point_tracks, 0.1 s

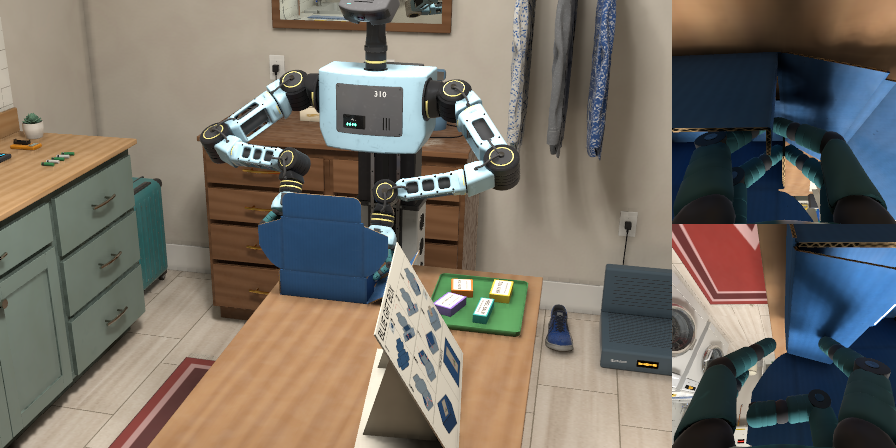R -136 51 2281, -11 97 -23, 97 6 -24, 43, tips 18 -15 131, 19 44 132, -19 -21 85, -19 -49 131. L 99 138 2265, -14 99 -8, 95 11 -29, 0, tips 18 -6 122, 19 -19 128, -19 -7 127, -19 7 127. Base. Camera 1842, -1 -93 -36
0: (288.4, 198.0, 2.308)
1: (271.0, 241.8, 2.289)
2: (294.3, 243.3, 2.273)
3: (0.018, -0.015, 0.131)
4: (0.019, 0.044, 0.132)
5: (-0.019, -0.021, 0.085)
6: (-0.019, -0.049, 0.131)
10: (379.8, 230.4, 2.275)
11: (377.4, 277.0, 2.262)
12: (369.9, 276.0, 2.268)
13: (0.018, -0.006, 0.122)
14: (0.019, -0.019, 0.128)
15: (-0.019, -0.007, 0.127)
16: (-0.019, 0.007, 0.127)
base: (0.000, 0.000, 0.000)

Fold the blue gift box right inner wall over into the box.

0: (293.2, 209.9, 2.318)
1: (273.8, 253.1, 2.300)
2: (299.1, 255.5, 2.284)
3: (0.018, -0.016, 0.131)
4: (0.019, 0.049, 0.130)
10: (379.5, 231.5, 2.276)
11: (377.5, 278.1, 2.263)
12: (370.0, 277.2, 2.269)
13: (0.018, -0.026, 0.102)
14: (0.019, 0.005, 0.118)
15: (-0.019, 0.009, 0.117)
16: (-0.019, -0.009, 0.118)
